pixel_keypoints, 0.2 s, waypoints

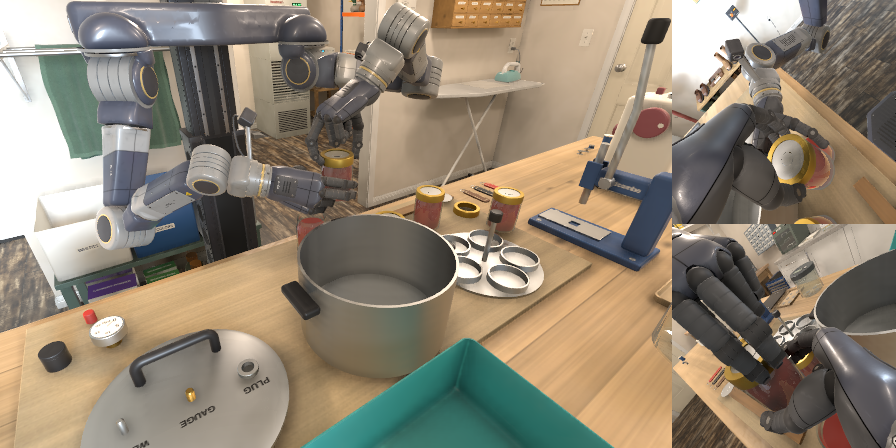R -1 -81 708, 61 -6 79, 76 33 -56, 66, tips 15 5 125, 24 87 126, 7 86 125, -10 40 65, -22 39 60. L 2 -133 681, 0 86 50, 93 -19 32, 57, tips 15 -10 124, 24 -82 125, 7 -82 125, -10 -43 56, -22 -42 51. Base. Camera 450, 0 -86 -50

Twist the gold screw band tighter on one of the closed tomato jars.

R458434506489432497512445515t500509500i500494500m500494500r500500500l500500500 L500295498515391495484398501t501470495i499515498m500515497r500501501l501502501 B499500500
